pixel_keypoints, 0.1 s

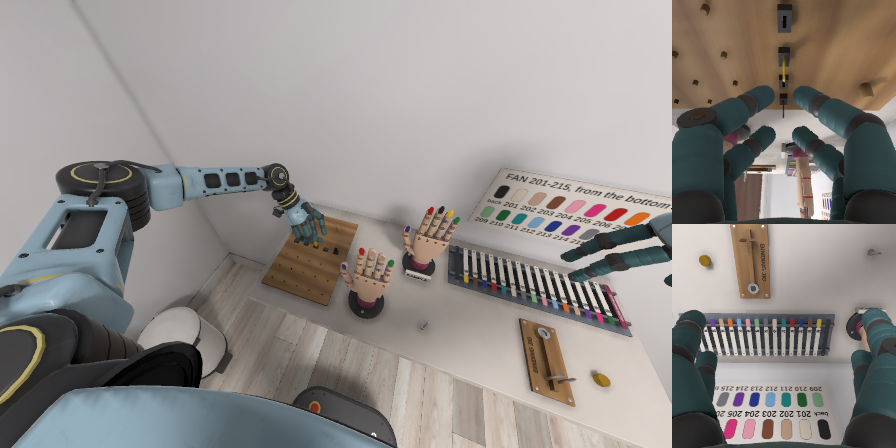R 430 79 329, 0 66 75, -94 -24 22, 112, tips 19 -66 131, 19 66 131, -19 66 131, -19 -66 131. L -60 36 693, 47 70 54, 33 -71 63, 13, tips 18 14 131, 19 -15 131, -19 -15 131, -19 15 131. Base. Camera 615, 0 -66 -75

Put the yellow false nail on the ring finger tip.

R880497500846599501737559500 L461480518485514521480530513t500500500i500500500m500499501r500500501 B500500500
